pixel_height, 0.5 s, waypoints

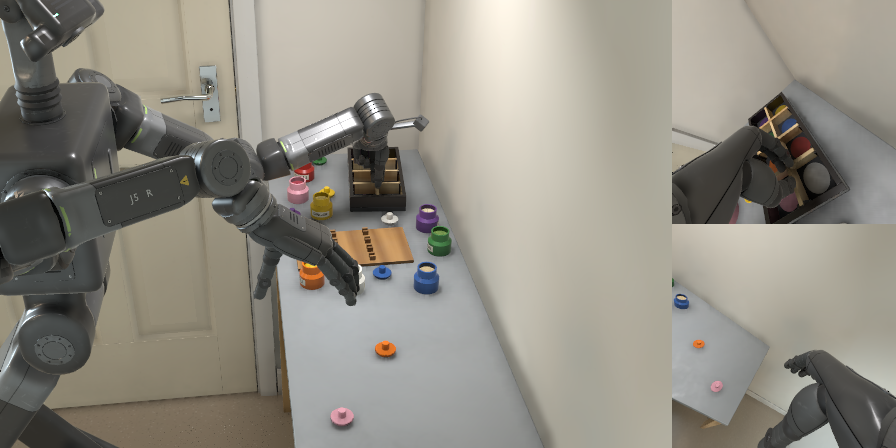R -47 691 938, 0 100 0, 100 0 7, 96, tips 15 -12 123, 21 106 124, 4 106 125, -13 107 122, -28 104 102. L 88 974 1738, 1 100 -8, 1 -8 -100, 11, tips 15 -33 124, 23 -58 125, 6 -60 125, -10 -40 66, -21 -39 59. Base. Camera 1030, 0 53 85, 100 1 0

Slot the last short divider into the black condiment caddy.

R304288339500500500500 L376180055499500500508t500502500i501492502m499495501r500500500l500500500 B500500500
